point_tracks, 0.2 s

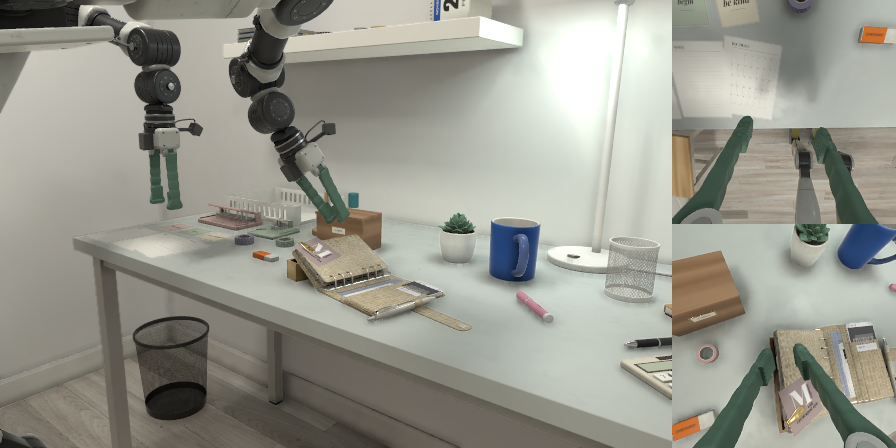R 0 -20 1120, 51 80 32, 58 -5 -81, 27. L -388 -55 1197, 0 98 22, 65 17 -74, 83. Camera 346, 0 -98 -22
0: (304.9, 166.6, 1.082)
1: (328.6, 214.1, 1.139)
2: (341.4, 212.7, 1.102)
10: (160.9, 145.7, 1.171)
11: (174.0, 202.0, 1.159)
12: (155.7, 195.9, 1.236)

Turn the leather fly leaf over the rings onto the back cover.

0: (304.8, 170.6, 1.084)
1: (328.6, 217.7, 1.141)
2: (341.3, 216.5, 1.103)
10: (160.9, 145.8, 1.171)
11: (174.0, 202.1, 1.159)
12: (155.7, 196.0, 1.236)
